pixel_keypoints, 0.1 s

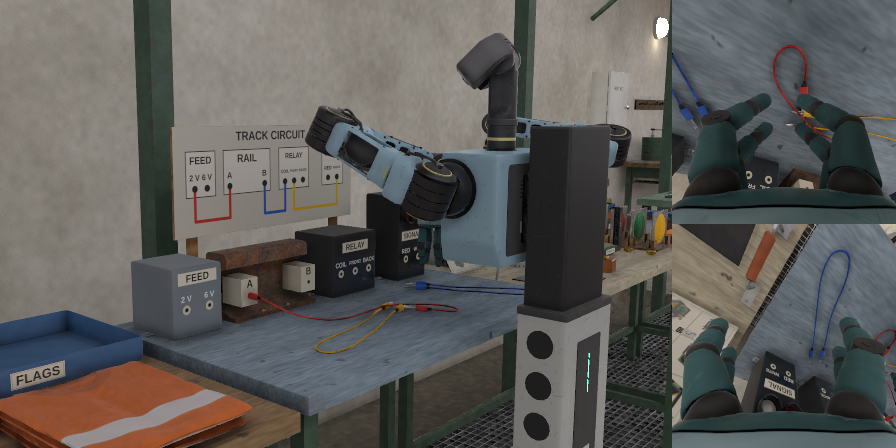R 433 -55 2097, 0 99 15, -12 15 -98, 112, tips 19 -66 131, 19 66 131, -19 66 131, -19 -66 131. L 231 83 1818, -1 99 14, -30 13 -95, 25, tips 19 21 131, 19 -21 131, -19 -21 131, -19 21 131. Base. Camera 467, 0 -99 -14

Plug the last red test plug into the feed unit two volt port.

R656404500t500500500i500500500m500500500r500500500 L598476501595553500599547503t500500500i500500500m500500500r500500500
